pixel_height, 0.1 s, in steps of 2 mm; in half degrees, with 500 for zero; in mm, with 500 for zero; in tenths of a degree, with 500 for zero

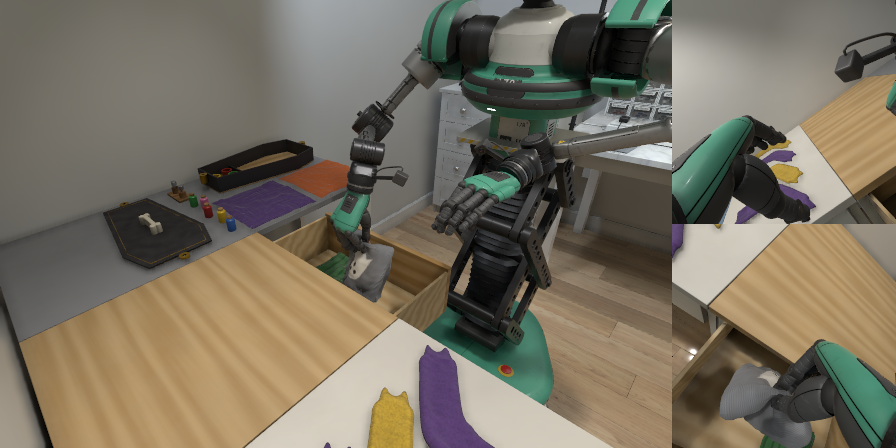R 38 499 759, 24 95 21, -70 32 -64, 0, tips 14 35 126, 20 50 125, 4 50 125, -12 47 121, -28 49 109. L 200 374 615, -48 84 -26, 68 54 50, 86, tips 15 3 125, 20 -95 127, 4 -101 126, -12 -101 122, -28 -98 106. Base. Camera 1330, -2 50 87, 100 5 0

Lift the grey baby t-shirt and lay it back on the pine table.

R360245415496503500500t504527490i500486495m500495497r500500500l500501500 L443228473512499500499t500500500i500496498m500504500r500502500l500499499
